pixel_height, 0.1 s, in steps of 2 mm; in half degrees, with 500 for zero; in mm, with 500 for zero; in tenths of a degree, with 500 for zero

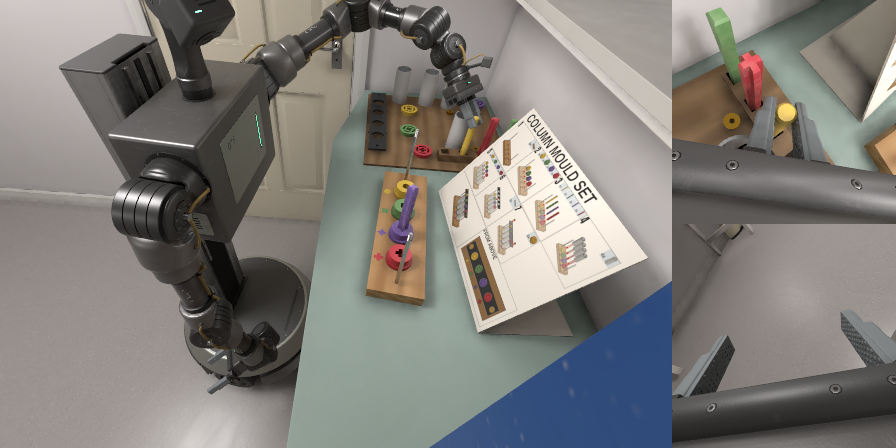R -374 1120 347, -81 37 -46, -32 39 87, 110. L 410 488 842, 45 71 -55, -77 0 -63, 18. Base. Camera 1487, 2 74 67, 100 -2 0

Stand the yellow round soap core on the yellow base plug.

R211374184 L475119503500500500497 B500500500
